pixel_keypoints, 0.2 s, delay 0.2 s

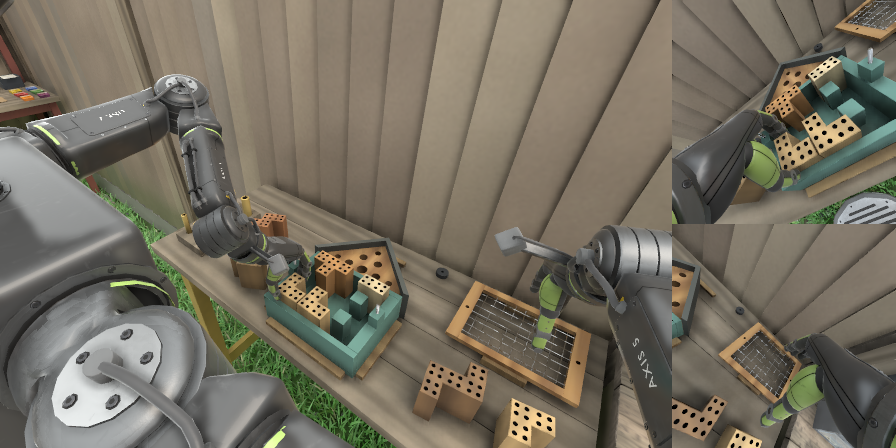R 308 135 495, -1 81 59, 46 -52 72, 96, tips 15 -12 123, 21 106 124, 4 106 125, -13 107 122, -28 104 102. L -95 124 671, 2 81 59, -62 47 -63, 53, tips 15 -13 124, 24 -81 125, 7 -81 126, -10 -43 56, -22 -42 51. Base. Camera 593, 1 -80 -60

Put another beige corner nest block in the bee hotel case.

R735543500 L447520498439605496466572501t500504500i500497500m500497500r500500500l500500500 B500500500
